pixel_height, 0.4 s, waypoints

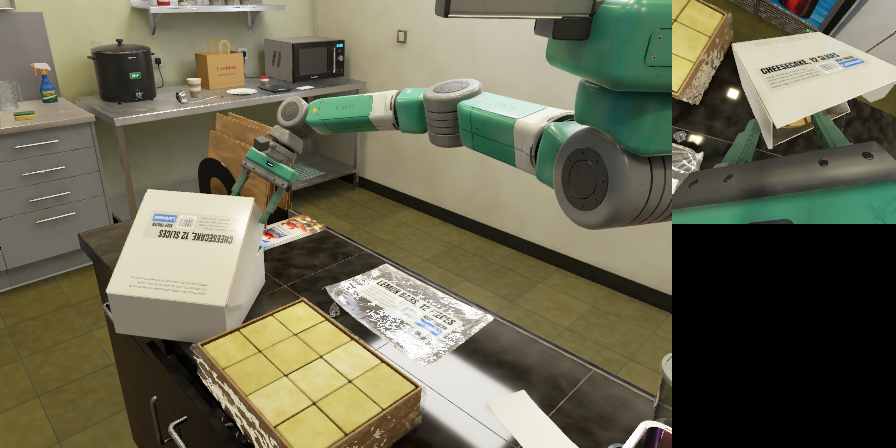R -184 433 979, -48 80 -36, -87 -39 31, 70. Base. Camera 641, 1 43 90, 100 -1 0

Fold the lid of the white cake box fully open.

R237191279484496482500 B500500500
